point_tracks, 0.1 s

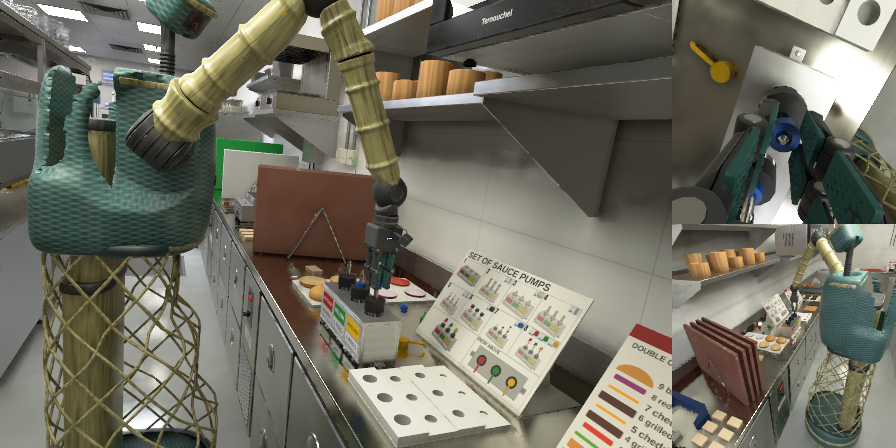R 108 145 1124, -11 98 19, -89 -1 -45, 21. Base. Camera 544, 11 -98 -19
0: (382.9, 234.1, 1.101)
1: (383.6, 278.8, 1.133)
2: (370.0, 279.5, 1.114)
base: (0.000, 0.000, 0.000)

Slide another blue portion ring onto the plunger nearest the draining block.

0: (382.6, 235.6, 1.102)
1: (381.8, 280.3, 1.132)
2: (371.3, 280.9, 1.118)
